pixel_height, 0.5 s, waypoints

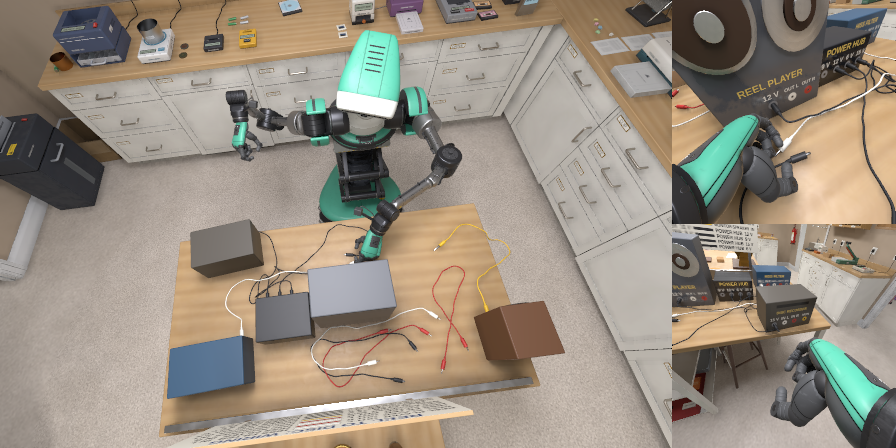R -368 955 758, 42 87 -24, -49 0 -87, 14, tips 17 26 107, 17 67 108, 6 44 74, -10 41 66, -21 39 59. L 16 1082 384, -47 88 6, 7 -3 100, 15, tips 17 -26 106, 17 -68 108, 6 -44 74, -10 -40 66, -22 -39 60. Base. Camera 1110, -5 90 43, 100 5 0

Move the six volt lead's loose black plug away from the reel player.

R256155156500500500501i500500500m500500500r500500500l500500500 L349254000495524473499t500500501i500500500m500500500r500500500l500500500 B500500500
